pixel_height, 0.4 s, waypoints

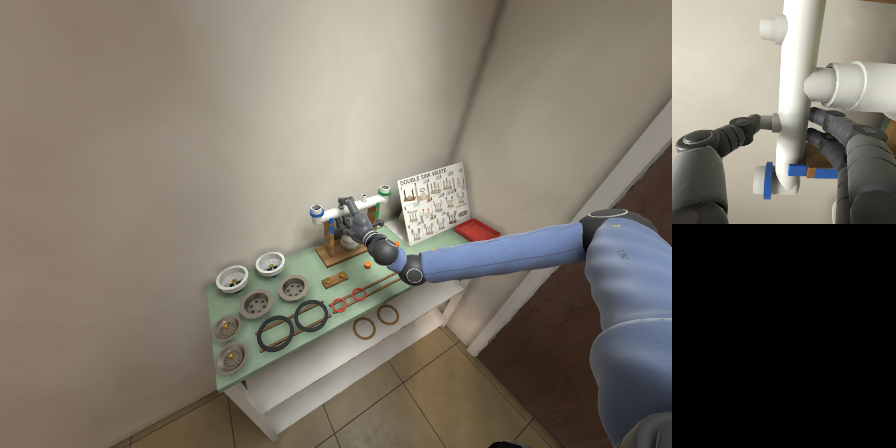R 20 486 699, -46 4 89, 2 100 -3, 55, tips 0 -39 176, 15 39 178, -15 39 178. Base. Head -8 38. Camera 715, 0 62 78, 100 0 0

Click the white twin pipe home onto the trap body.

R341209228501500499503t500498500i500502500m500502500 B500500500 E501500
